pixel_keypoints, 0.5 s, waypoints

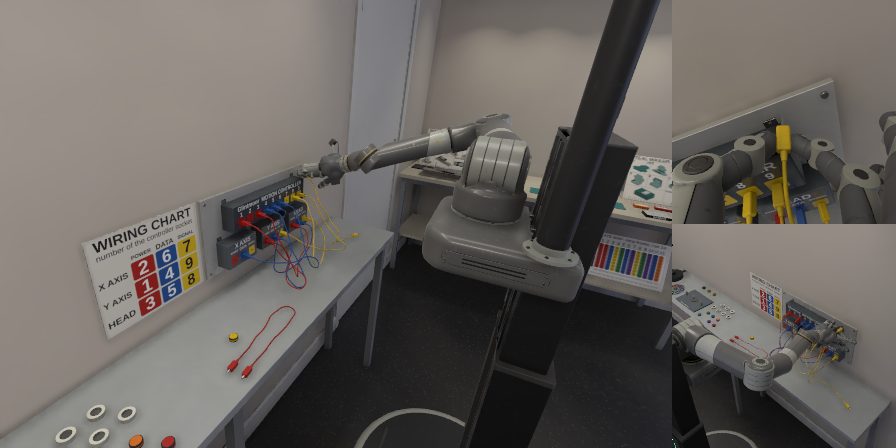R -118 -192 1359, -83 11 54, 55 7 83, 9, tips 0 -18 175, 30 102 174, 0 15 178, -30 104 173. Base. Camera 1523, 6 -91 -41

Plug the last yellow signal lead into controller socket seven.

R497404463474424481478424473t500529485i500496501m500456472r500504497 B500500500
